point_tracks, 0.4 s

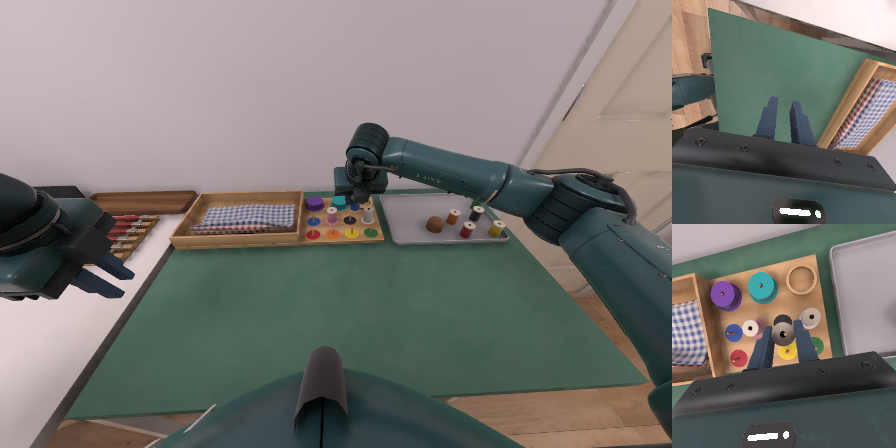R 49 -63 577, -2 32 95, 100 -6 4, 27. L -324 86 331, -1 64 77, -4 -77 64, 18. Base. Camera 436, 0 -75 -66
0: (360.1, 174.0, 0.463)
1: (345.0, 199.0, 0.576)
2: (363.1, 198.0, 0.578)
10: (32.4, 231.7, 0.239)
11: (123.1, 269.8, 0.343)
12: (107.9, 294.0, 0.319)
base: (0.000, 0.000, 0.000)

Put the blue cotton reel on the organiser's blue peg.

0: (327.7, 172.5, 0.470)
1: (319.3, 197.1, 0.583)
2: (336.3, 196.2, 0.585)
10: (32.3, 231.8, 0.239)
11: (123.1, 269.9, 0.343)
12: (107.9, 294.0, 0.319)
